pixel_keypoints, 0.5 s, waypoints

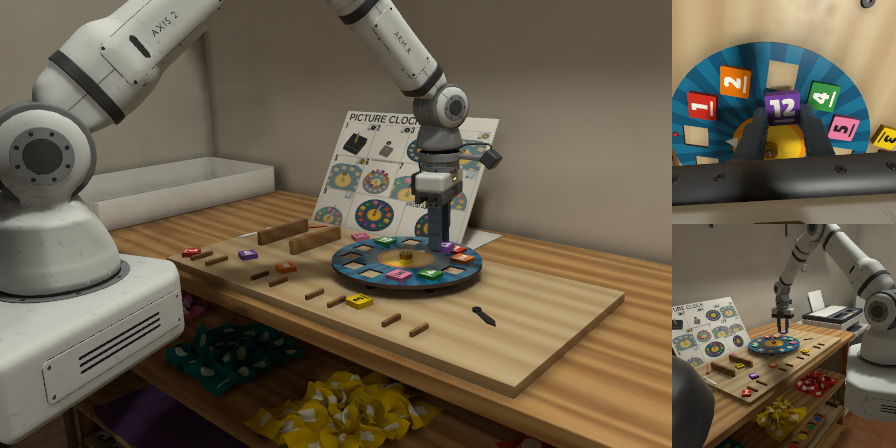R 175 26 1023, 3 96 27, -46 25 -85, 31. Base. Camera 1201, -3 -96 -27

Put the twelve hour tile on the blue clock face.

R599403583592495576605503586 B500500500
